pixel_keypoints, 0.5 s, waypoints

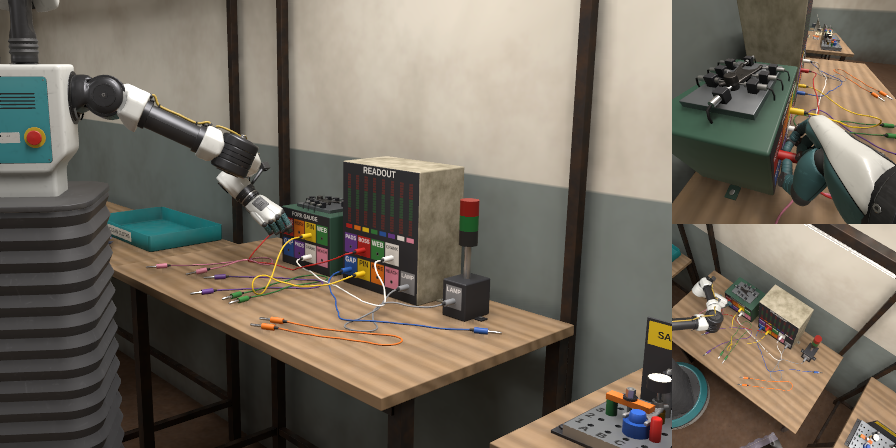R -144 27 2226, 45 75 48, 57 17 -80, 0, tips 12 37 104, 18 58 108, 7 45 62, -10 43 56, -22 42 51. Base. Camera 1435, 0 -98 -21

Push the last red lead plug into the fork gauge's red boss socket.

R431464500447510503453513497t506489503i499509500m500498510r500497510l501497507 B500500500
